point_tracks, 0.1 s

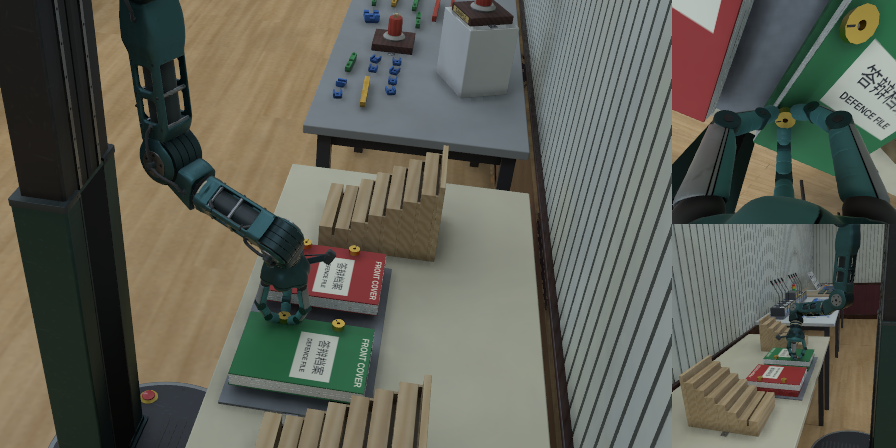R -102 178 1638, -6 82 57, -11 57 -82, 17, tips 0 -16 151, 15 9 151, -15 8 151. Base. Camera 1900, 6 -82 -57
0: (284.7, 265.2, 1.569)
1: (284.6, 307.3, 1.653)
2: (281.7, 319.5, 1.623)
3: (0.000, -0.016, 0.151)
4: (0.015, 0.009, 0.151)
5: (-0.015, 0.008, 0.151)
base: (0.000, 0.000, 0.000)

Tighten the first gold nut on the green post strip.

0: (285.1, 265.2, 1.568)
1: (286.5, 307.8, 1.651)
2: (280.5, 318.9, 1.623)
3: (0.000, 0.010, 0.135)
4: (-0.017, -0.010, 0.127)
5: (0.015, -0.009, 0.127)
